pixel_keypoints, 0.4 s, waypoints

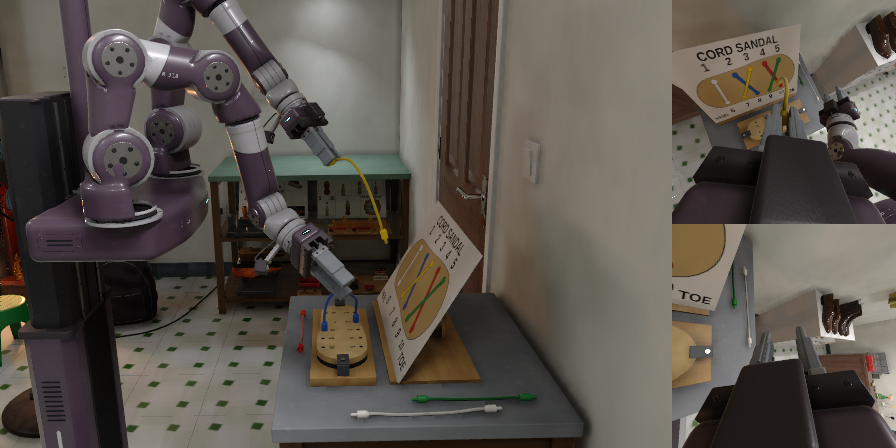R 13 111 1099, 66 62 -41, 8 -61 -79, 34. L -12 -140 1278, 58 79 -19, -52 18 -84, 12. Base. Camera 1433, -1 -96 -27

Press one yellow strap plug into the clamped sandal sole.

R462532500516584511518560512 L472346515497398492503400484 B500500500
